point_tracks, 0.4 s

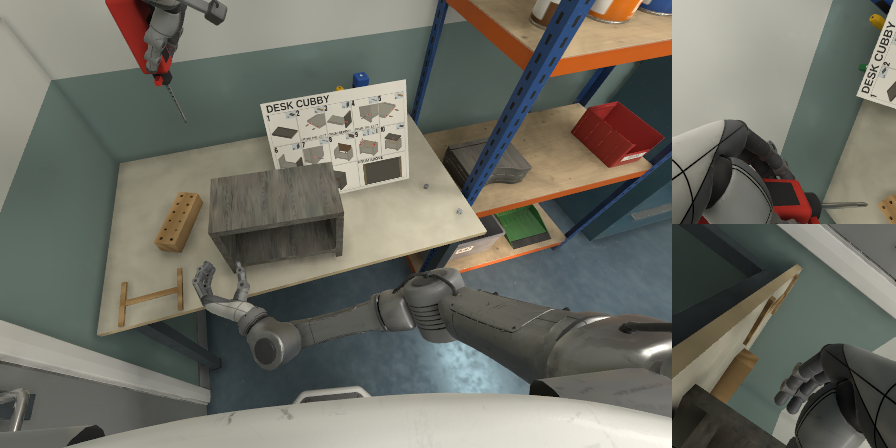R -267 107 741, -20 -81 55, -98 16 -11, 46, tips 14 20 134, 25 81 136, 7 82 135, -11 82 131. L -291 -276 510, -53 51 68, 4 82 -58, 35, tips 14 -24 134, 25 -76 136, 7 -76 135, -11 -75 131. Base. Head -5 56. Camera 1574, 0 -56 -83
0: (223.0, 316.7, 0.675)
1: (237.2, 265.2, 0.745)
2: (209.1, 270.1, 0.737)
3: (0.014, 0.020, 0.134)
4: (0.025, 0.081, 0.136)
5: (0.007, 0.082, 0.135)
6: (-0.011, 0.082, 0.131)
10: (170.1, -20.6, 0.428)
11: (152.7, 64.0, 0.494)
12: (162.5, 47.0, 0.526)
13: (0.014, -0.024, 0.134)
14: (0.025, -0.076, 0.136)
15: (0.007, -0.076, 0.135)
16: (-0.011, -0.075, 0.131)
base: (0.000, 0.000, 0.000)
head: (-0.089, 0.976)

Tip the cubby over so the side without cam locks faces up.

0: (223.0, 288.3, 0.705)
1: (236.9, 241.2, 0.774)
2: (209.9, 245.5, 0.767)
6: (-0.011, 0.083, 0.131)
10: (170.2, -21.4, 0.427)
11: (154.1, 61.1, 0.497)
12: (161.2, 48.7, 0.521)
13: (0.030, -0.075, 0.109)
14: (0.022, -0.045, 0.124)
15: (0.006, -0.060, 0.128)
16: (-0.011, -0.066, 0.128)
